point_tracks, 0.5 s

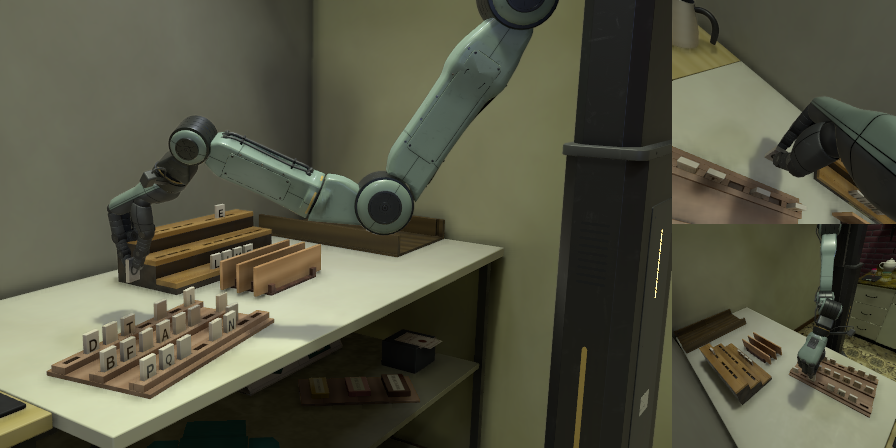R -373 63 1369, -6 97 23, -86 -17 48, 0, tips 20 44 149, 22 66 151, 8 53 78, -14 51 69. Base. Camera 477, 1 -98 -20
0: (131.6, 193.3, 1.342)
1: (135.6, 258.6, 1.364)
2: (127.6, 256.5, 1.374)
3: (0.020, 0.044, 0.149)
4: (0.022, 0.066, 0.151)
5: (0.008, 0.053, 0.078)
6: (-0.014, 0.051, 0.069)
base: (0.000, 0.000, 0.000)

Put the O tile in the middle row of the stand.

0: (160.6, 181.1, 1.459)
1: (164.2, 241.4, 1.482)
2: (156.8, 239.5, 1.492)
3: (0.021, 0.051, 0.147)
4: (0.023, 0.059, 0.148)
5: (0.008, 0.053, 0.079)
